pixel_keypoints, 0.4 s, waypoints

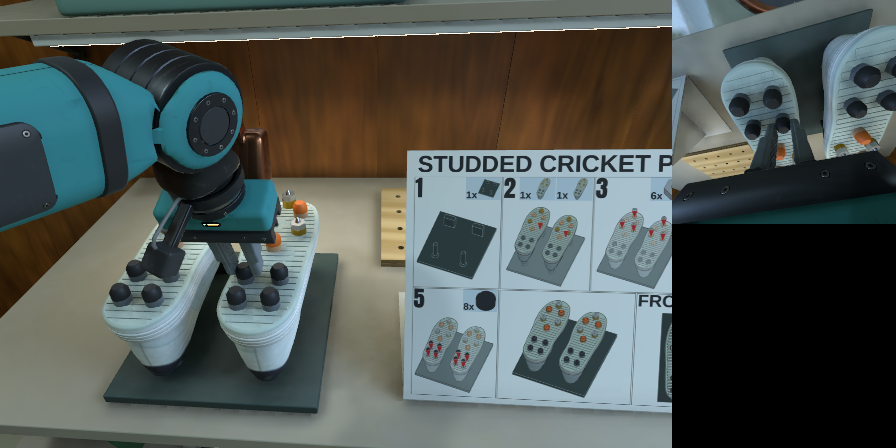R -109 46 508, 7 61 79, -99 -1 10, 20. Base. Camera 478, -5 -83 -55

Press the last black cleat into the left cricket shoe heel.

R377454502421557501394556499 B500500500
